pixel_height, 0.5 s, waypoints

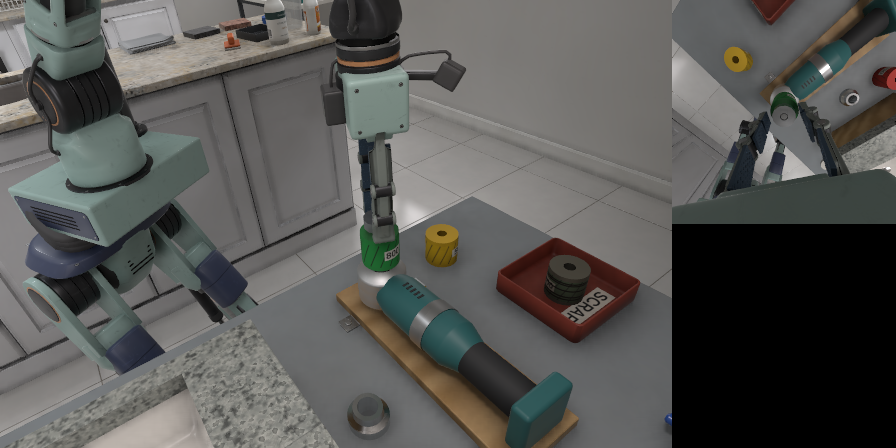R 19 312 464, 0 100 1, 13 2 -99, 52. Base. Camera 476, -6 57 82, 99 11 0

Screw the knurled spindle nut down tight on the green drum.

R377210164500373499500 B500500500
